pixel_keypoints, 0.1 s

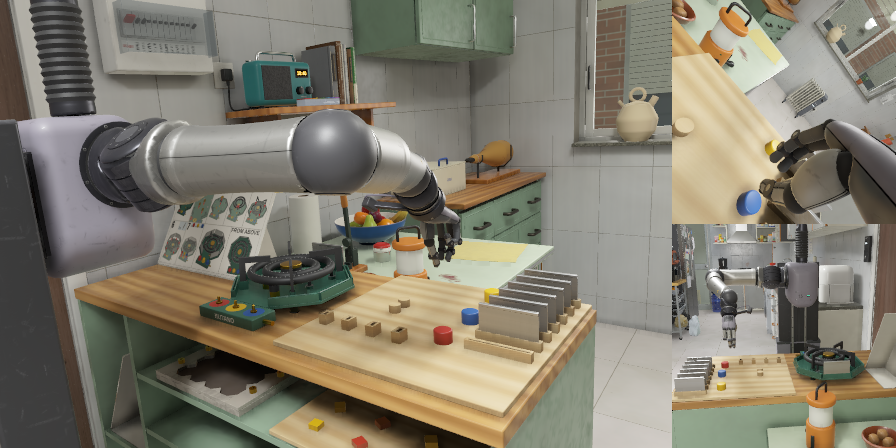R 188 61 926, 14 95 27, 64 -29 71, 17, tips 12 24 104, 20 54 105, 6 54 105, -8 34 55. Base. Camera 390, -8 -98 -20

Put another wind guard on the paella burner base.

R621465444623570447631561444t500500500i500500500r500500499 B500500500
